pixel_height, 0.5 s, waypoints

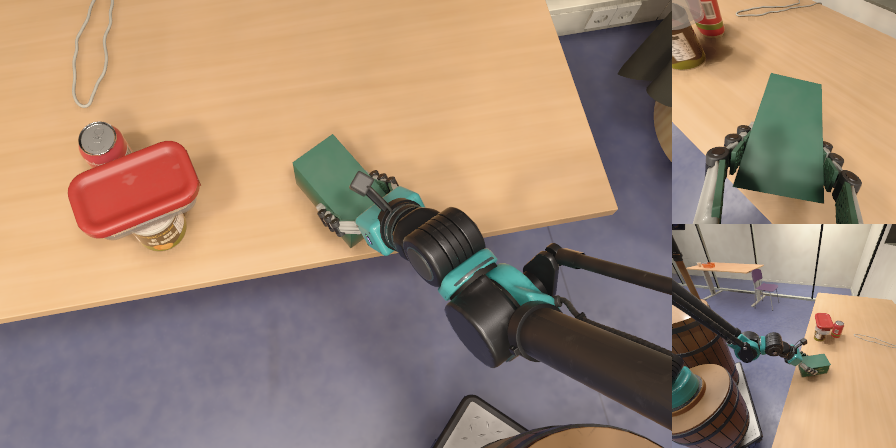R 8 975 409, -44 71 55, 78 0 63, 74. Camera 1026, -1 94 35, 100 1 0

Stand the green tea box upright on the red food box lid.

R320153205500451500495
